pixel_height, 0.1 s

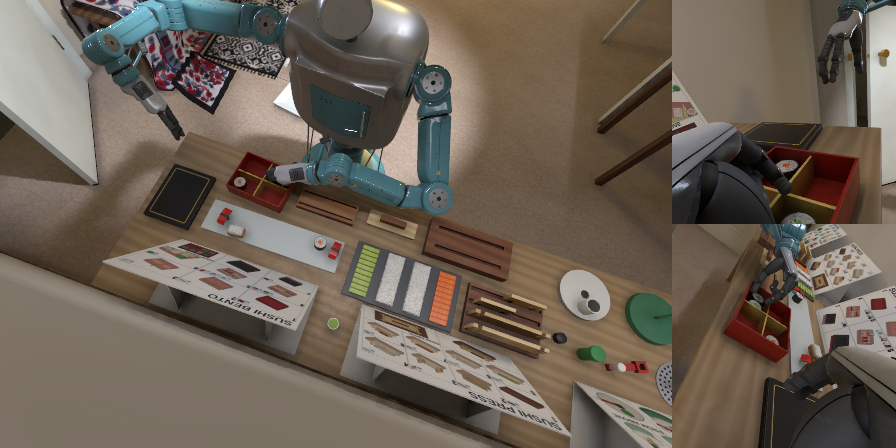R -436 833 650, 0 100 0, 73 0 -68, 96, tips 15 -12 123, 21 106 124, 4 106 125. L -119 909 542, -43 78 46, 88 24 42, 21, tips 15 -22 124, 15 -73 125, 6 -43 72. Base. Camera 969, 6 92 38, 100 -7 0

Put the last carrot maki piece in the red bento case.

R166121136 L279171068500500500501t501501500i500500500m500500501
